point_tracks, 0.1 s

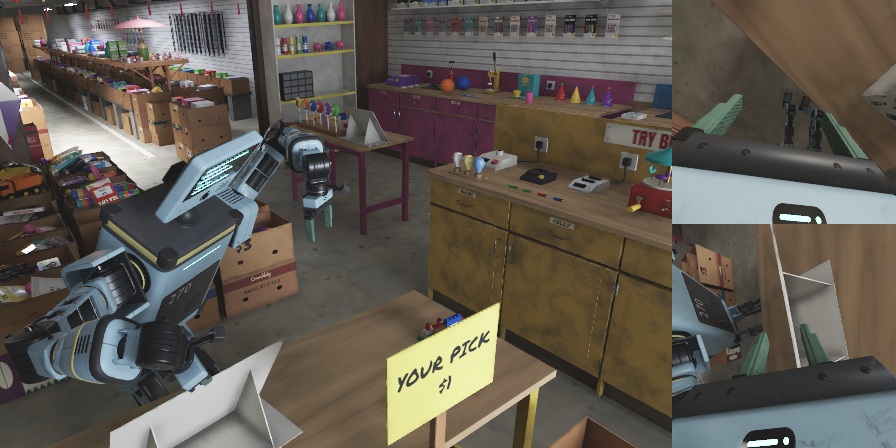R -281 299 1061, 9 44 89, 63 67 -40, 44. L -49 19 1595, 5 92 38, -42 36 -83, 110. Base. Camera 984, -4 -92 -38
0: (177.0, 356.0, 0.954)
1: (190.1, 356.4, 1.074)
2: (206.5, 380.9, 1.048)
10: (316.7, 192.4, 1.549)
11: (309.4, 237.3, 1.541)
12: (328.2, 221.5, 1.649)
base: (0.000, 0.000, 0.000)

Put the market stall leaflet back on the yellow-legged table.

0: (177.9, 365.2, 0.961)
1: (190.9, 364.6, 1.081)
2: (207.2, 389.1, 1.055)
